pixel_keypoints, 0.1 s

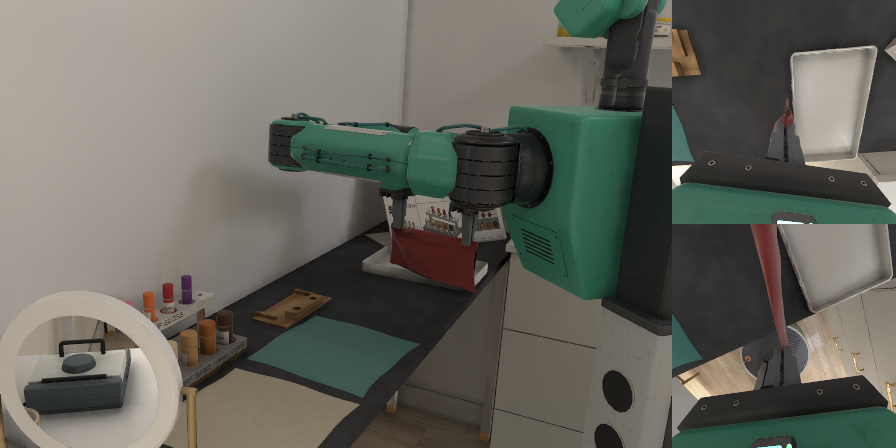R 305 37 1471, -4 96 27, 67 -18 72, 3. L 158 -3 1601, -2 97 26, 67 -18 72, 3. Base. Camera 567, 3 -97 -26

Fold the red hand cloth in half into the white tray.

R634447500626524498633521501 L563427500565496502557498498 B500500500
